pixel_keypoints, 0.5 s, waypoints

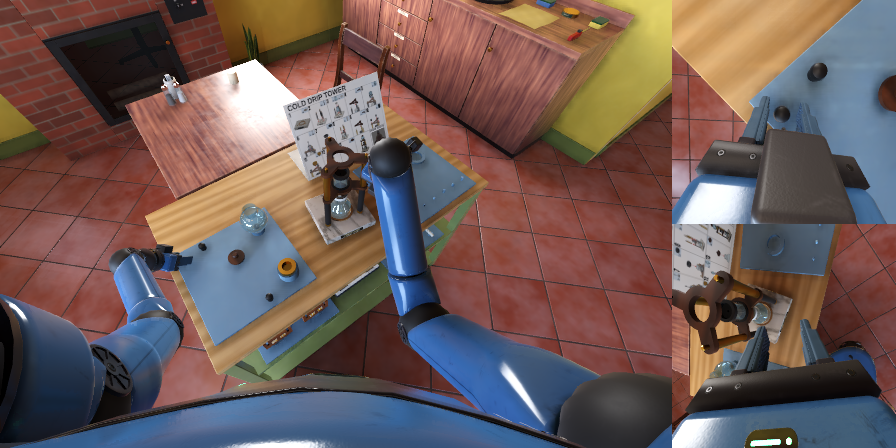R 118 -93 748, 10 11 99, 82 55 -14, 45. L -517 115 979, 12 7 99, 97 22 -13, 40. Base. Head 3 57. Camera 917, 0 -54 -84

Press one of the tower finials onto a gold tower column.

R548425501 L319552494348550498342547492 B500500500 E500500
